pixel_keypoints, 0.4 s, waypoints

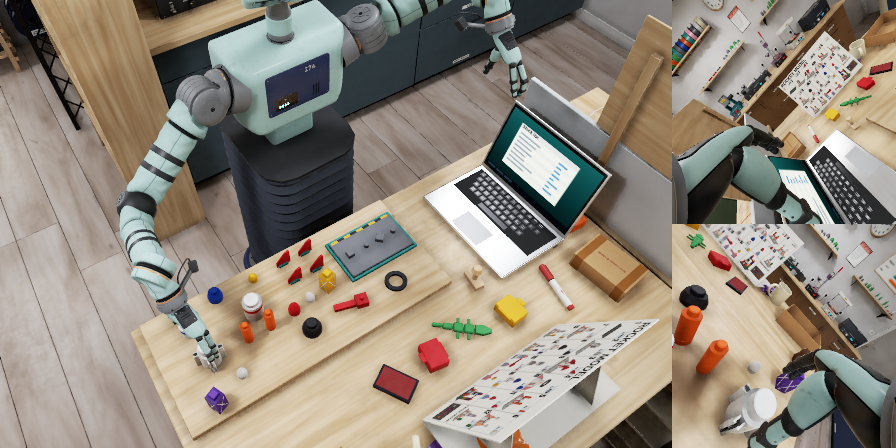R -291 257 1234, 4 62 78, 62 60 -51, 78, tips 13 -6 104, 18 85 105, 3 85 105. L 382 -329 1300, 2 60 80, -56 -66 50, 81, tips 13 10 103, 18 -89 104, 3 -90 105. Base. Camera 1254, -2 -60 -80

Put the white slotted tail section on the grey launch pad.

R356638512360660507378697516t500514500i500487500m500488500 L675220500 B500500500
